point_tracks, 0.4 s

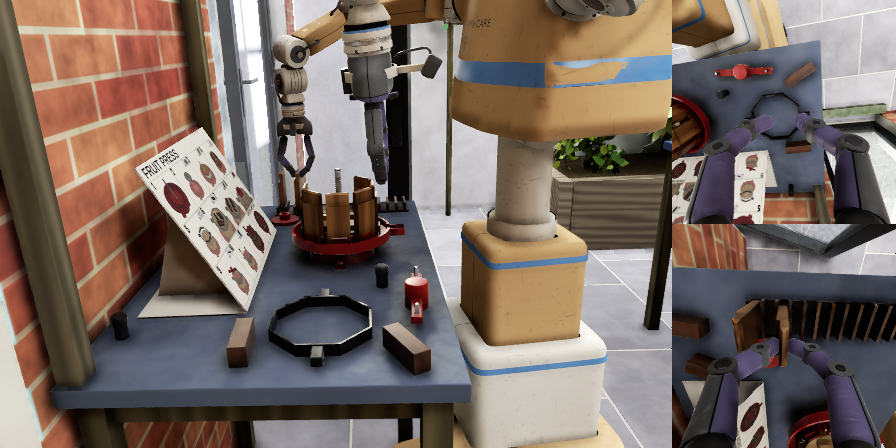R -101 -138 1442, 5 94 32, 100 -3 -7, 3, tips 0 -11 145, 0 9 146. L 61 -75 723, 14 91 38, -14 40 -91, 22, tips 0 19 146, 0 -19 146. Base. Camera 441, -5 -95 -32
0: (293.5, 125.5, 1.404)
1: (292.5, 171.0, 1.443)
2: (301.3, 170.7, 1.442)
3: (0.000, -0.011, 0.145)
4: (0.000, 0.009, 0.146)
10: (370.3, 74.9, 0.677)
11: (379.7, 171.7, 0.704)
12: (381.6, 162.0, 0.742)
13: (0.000, 0.019, 0.146)
14: (0.000, -0.019, 0.146)
base: (0.000, 0.000, 0.000)

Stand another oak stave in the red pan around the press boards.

0: (293.7, 124.1, 1.401)
1: (293.3, 169.7, 1.441)
2: (300.8, 169.4, 1.440)
3: (0.000, 0.003, 0.139)
4: (0.000, -0.012, 0.136)
10: (370.4, 74.9, 0.677)
11: (379.7, 171.7, 0.704)
12: (381.6, 162.0, 0.742)
14: (0.000, -0.020, 0.146)
